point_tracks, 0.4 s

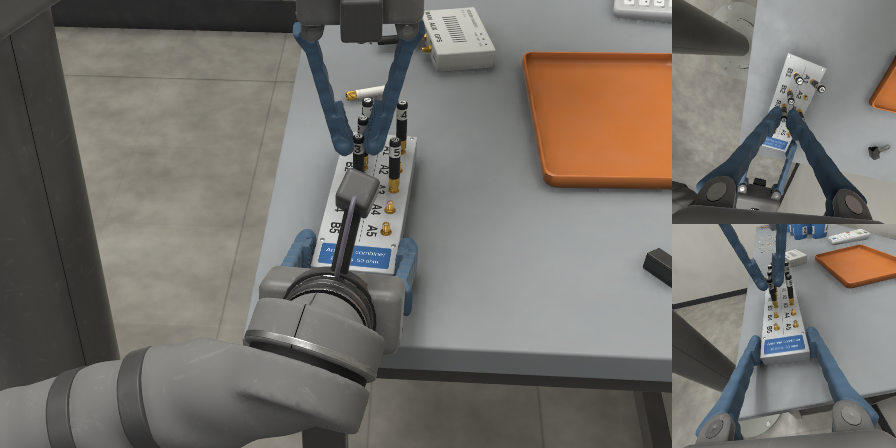R 16 27 887, 14 -24 96, 99 8 -12, 69. L 20 -77 923, 1 78 63, 100 -2 1, 8. Camera 604, -1 -78 -63
0: (334.7, 300.1, 0.771)
1: (301.7, 251.0, 0.892)
2: (407.3, 260.3, 0.881)
10: (358.2, 9.4, 0.847)
11: (373.9, 133.6, 0.923)
12: (341.4, 134.3, 0.923)

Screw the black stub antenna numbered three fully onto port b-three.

0: (334.8, 299.9, 0.771)
1: (307.6, 251.6, 0.891)
2: (401.4, 259.8, 0.882)
10: (358.1, 9.6, 0.847)
11: (363.8, 139.6, 0.916)
12: (351.5, 128.6, 0.930)
